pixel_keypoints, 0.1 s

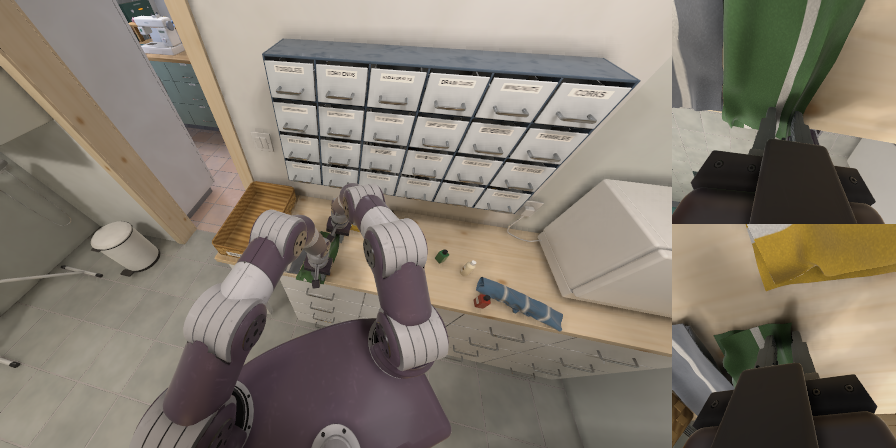R 7 64 988, -5 57 82, 97 22 -9, 24. L -66 201 878, -4 59 80, 97 20 -10, 24. Base. Head -20 52. Camera 828, 0 -62 -78

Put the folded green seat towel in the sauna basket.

R501498503497519502503522503 L481554503486576503478573502 B500500500
